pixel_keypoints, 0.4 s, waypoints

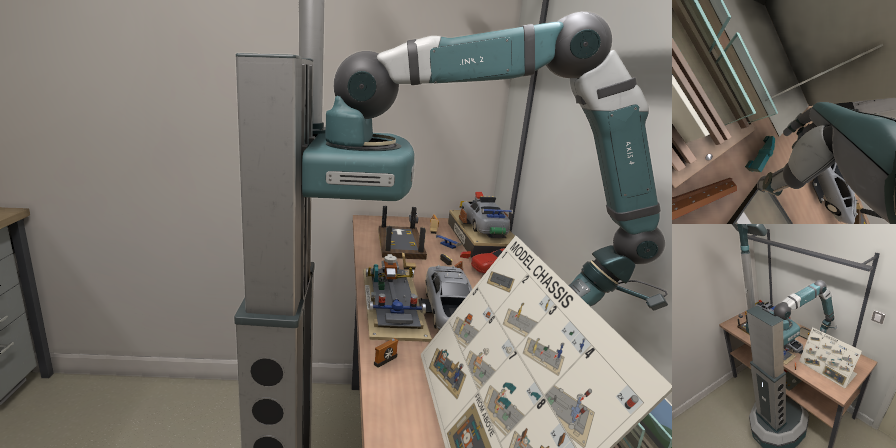R 426 225 886, 2 82 58, -98 13 -16, 50, tips 15 2 125, 15 91 125, 6 44 74. Base. Camera 539, 3 -95 -32

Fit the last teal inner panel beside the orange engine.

R730629510728688512697698511i500500500m500500500 B500500500
